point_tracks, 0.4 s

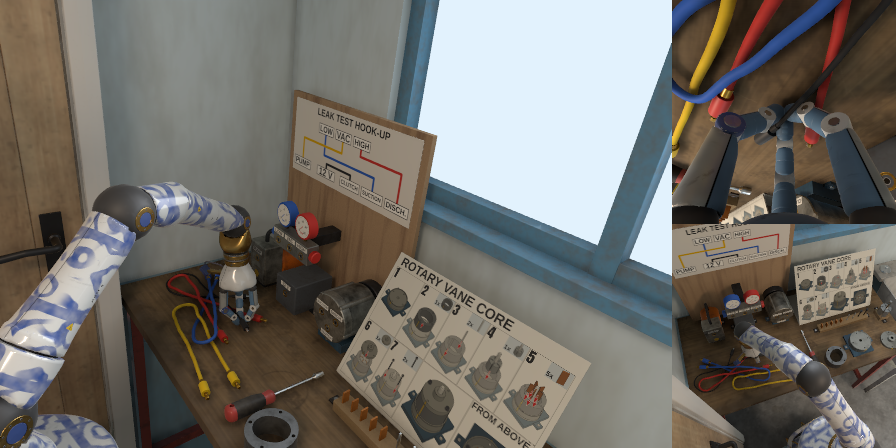R -235 231 1177, -1 95 32, 76 -20 62, 1, tips 0 -8 147, 8 4 146, -7 5 146. Base. Camera 1536, 10 -91 -41
0: (236.5, 272.6, 1.138)
1: (235.5, 318.7, 1.170)
2: (242.9, 315.9, 1.183)
3: (0.000, -0.008, 0.147)
4: (0.008, 0.004, 0.146)
5: (-0.007, 0.005, 0.146)
base: (0.000, 0.000, 0.000)

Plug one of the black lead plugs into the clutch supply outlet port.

0: (238.3, 274.7, 1.135)
1: (231.4, 323.0, 1.158)
2: (250.3, 316.0, 1.190)
3: (0.000, -0.025, 0.147)
4: (0.021, 0.012, 0.147)
5: (-0.021, 0.012, 0.147)
